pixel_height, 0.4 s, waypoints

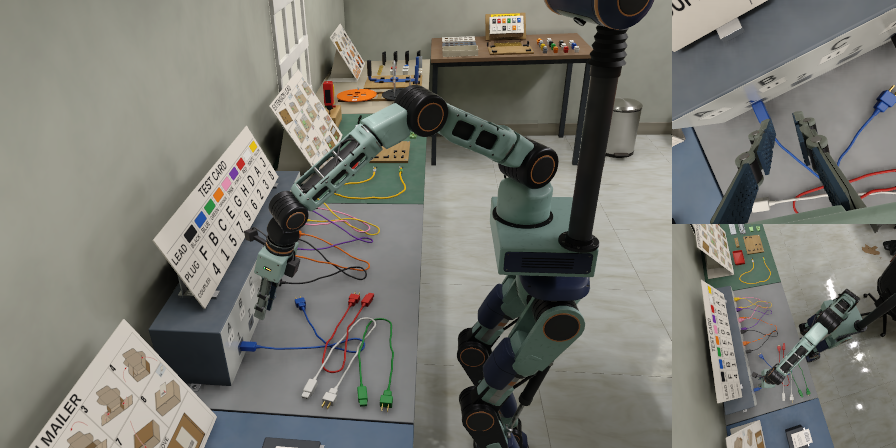R -226 833 1121, -31 94 10, 34 1 94, 27. Base. Camera 968, -3 48 87, 100 7 0

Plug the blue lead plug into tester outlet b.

R286277143504562505500 B500500500
